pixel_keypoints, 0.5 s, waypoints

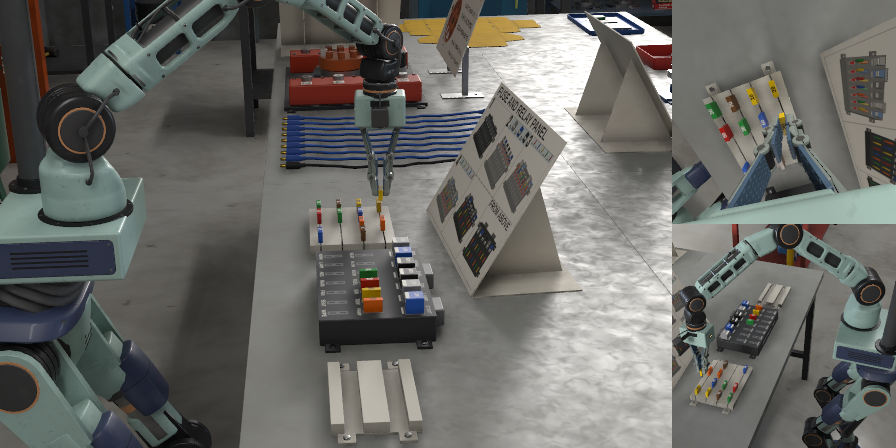R 87 -76 2066, 2 93 36, 100 -1 -4, 8. Base. Camera 1558, -3 -93 -36

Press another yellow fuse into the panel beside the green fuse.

R542334462537426464546428461
